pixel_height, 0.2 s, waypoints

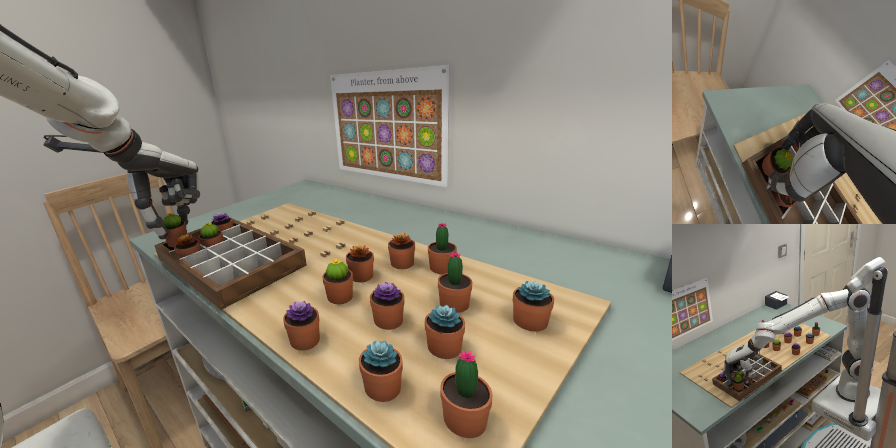R -389 279 756, 1 100 0, 28 0 96, 28, tips 21 33 177, 21 101 178, 9 63 91, -15 60 82, -31 59 74. Base. Camera 375, -4 39 92, 99 10 0

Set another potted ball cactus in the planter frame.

R174230076500500500485t499506499i501494499m500500500r500500500l501500499 B500500500
